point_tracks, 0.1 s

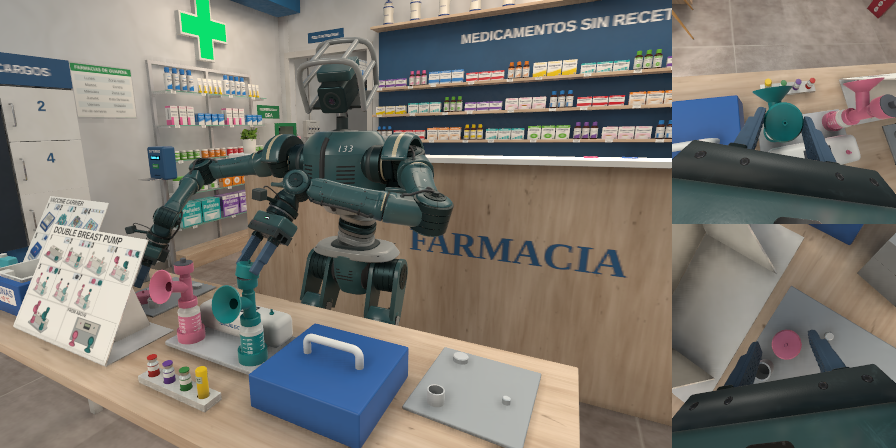R -601 171 1250, -41 91 9, -26 -21 94, 65. L -187 88 870, -49 84 -23, -65 -17 74, 51. Base. Camera 522, -2 -97 -23
0: (154.7, 243.2, 1.239)
1: (137.5, 283.1, 1.209)
2: (142.9, 273.7, 1.290)
10: (277.0, 217.3, 0.898)
11: (240.3, 260.3, 0.896)
12: (256.3, 268.2, 0.844)
base: (0.000, 0.000, 0.000)

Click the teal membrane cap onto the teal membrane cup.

0: (154.8, 243.2, 1.239)
1: (137.6, 283.2, 1.210)
2: (142.9, 273.8, 1.290)
10: (271.4, 214.9, 0.889)
11: (239.7, 261.2, 0.895)
12: (254.9, 268.6, 0.845)
